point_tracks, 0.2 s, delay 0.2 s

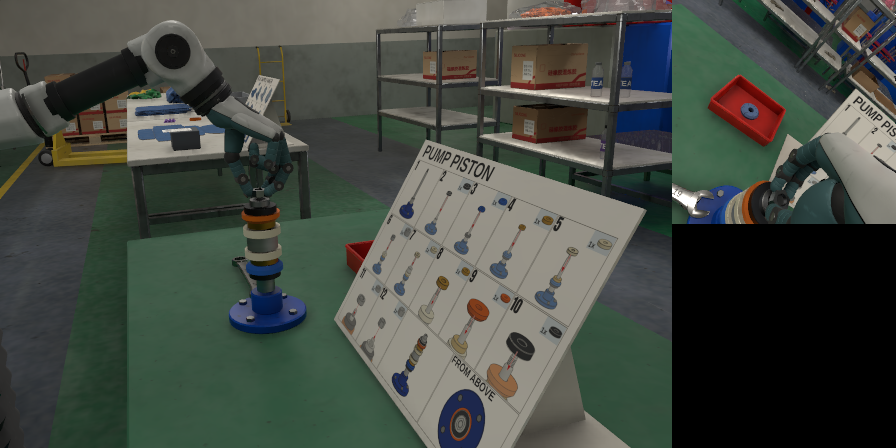R -114 -53 903, 2 96 28, 96 -10 26, 11, tips 17 33 124, 23 59 124, 6 60 124, -10 40 59, -21 40 53. Base. Camera 1209, -4 -96 -29
0: (252.2, 103.4, 0.869)
1: (246.6, 187.6, 0.899)
2: (267.6, 185.8, 0.907)
3: (0.017, 0.033, 0.124)
4: (0.023, 0.059, 0.124)
5: (0.006, 0.060, 0.124)
6: (-0.010, 0.040, 0.059)
7: (-0.021, 0.040, 0.053)
base: (0.000, 0.000, 0.000)

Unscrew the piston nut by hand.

0: (252.3, 103.4, 0.867)
1: (253.5, 188.2, 0.893)
2: (262.4, 185.4, 0.909)
3: (0.013, 0.047, 0.119)
4: (0.022, 0.054, 0.122)
5: (0.006, 0.055, 0.122)
6: (-0.011, 0.042, 0.057)
7: (-0.021, 0.042, 0.051)
